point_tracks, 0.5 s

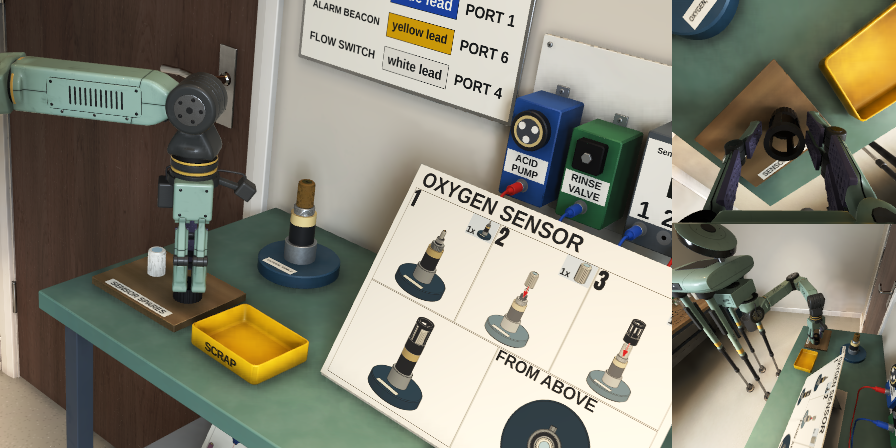R -208 64 1336, -11 90 41, 14 43 -89, 56. Base. Camera 688, 11 -90 -41
0: (192.0, 190.0, 1.286)
1: (188.4, 255.6, 1.370)
2: (188.4, 280.7, 1.302)
base: (0.000, 0.000, 0.000)

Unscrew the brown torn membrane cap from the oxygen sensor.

0: (214.0, 108.0, 1.259)
1: (223.8, 184.6, 1.333)
2: (194.9, 197.1, 1.283)
